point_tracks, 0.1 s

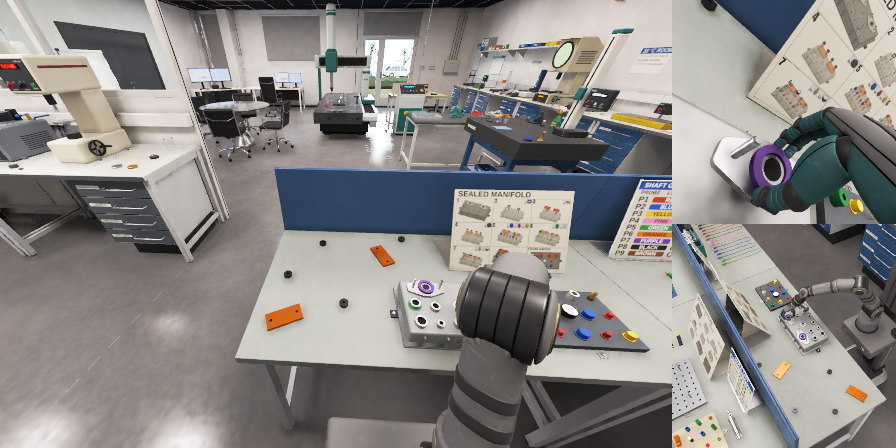R 448 193 683, 1 81 59, 39 -55 74, 43, tips 13 9 105, 20 64 106, 5 64 106. Base. Camera 639, 0 -81 -59
0: (498.6, 258.3, 0.612)
1: (482.9, 294.3, 0.660)
2: (481.0, 278.8, 0.707)
3: (0.013, 0.009, 0.105)
4: (0.020, 0.064, 0.106)
5: (0.005, 0.064, 0.106)
base: (0.000, 0.000, 0.000)

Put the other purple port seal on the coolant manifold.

0: (498.8, 257.1, 0.610)
1: (483.2, 294.0, 0.656)
2: (481.0, 277.4, 0.706)
3: (0.013, 0.006, 0.105)
4: (0.020, 0.067, 0.106)
5: (0.005, 0.067, 0.106)
